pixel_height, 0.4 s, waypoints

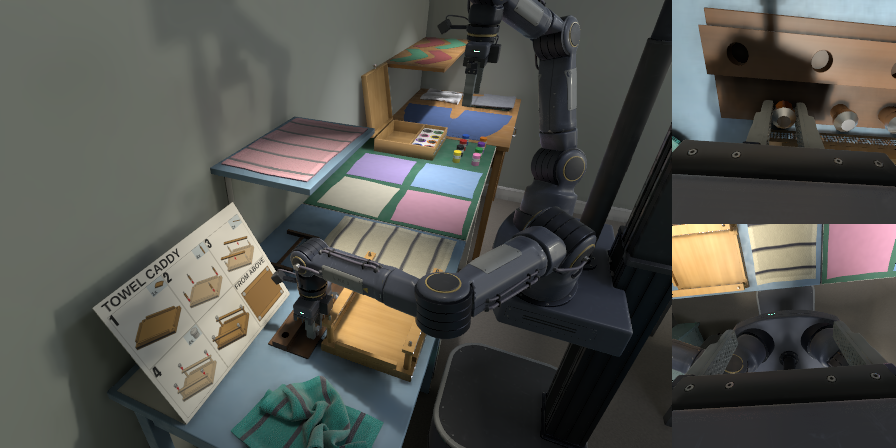R 326 277 1005, 0 100 0, 42 0 91, 110. L -54 773 722, 0 100 0, 41 0 91, 25. Base. Camera 794, 0 54 84, 100 0 0

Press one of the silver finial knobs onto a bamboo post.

R471093517500500500500 L314324034500500500475 B500500500
